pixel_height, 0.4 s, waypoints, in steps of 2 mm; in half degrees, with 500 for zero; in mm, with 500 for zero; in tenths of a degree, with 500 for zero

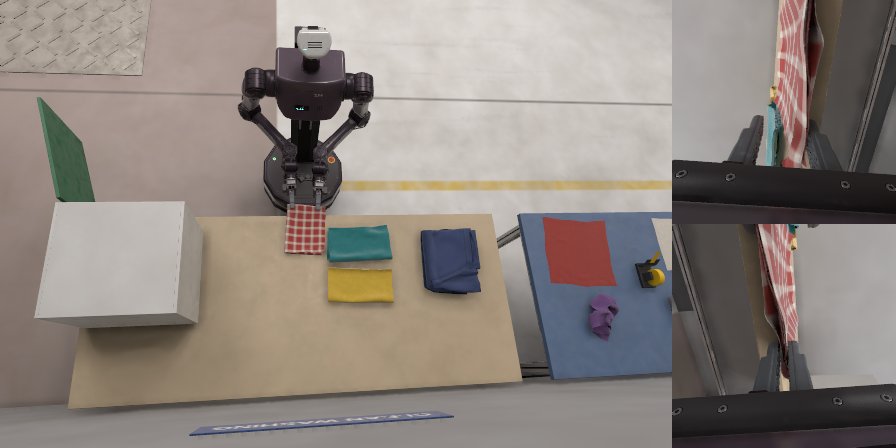R -16 1856 734, 8 9 -99, 0 -100 -9, 8. L 106 1848 723, -2 8 -100, 0 100 8, 42. Base. Camera 2686, 10 94 33, 99 -10 0

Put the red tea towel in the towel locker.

R291206415500500500499 L317208423500500500491 B500500500
